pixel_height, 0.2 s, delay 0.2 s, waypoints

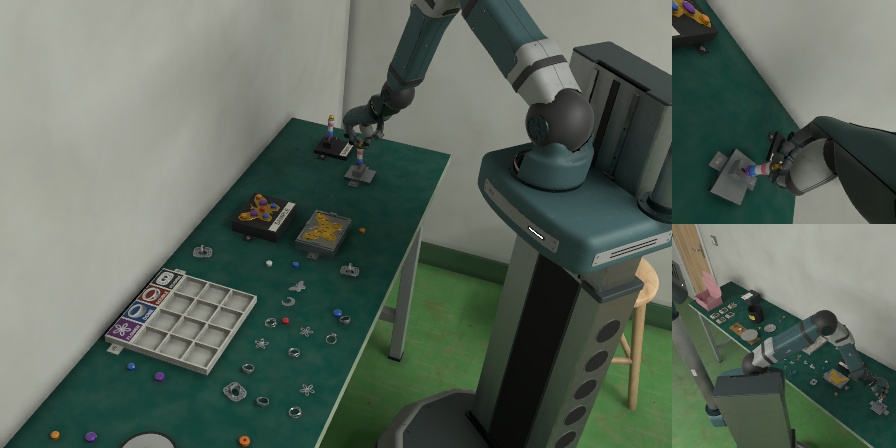R 123 978 1646, 18 94 28, -83 0 55, 5, tips 16 36 124, 24 58 125, 6 56 125. Base. Camera 1083, 4 60 80, 100 -6 0

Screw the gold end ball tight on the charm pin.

R361142106486522511495t501514495i499495498m500494497 B500500499
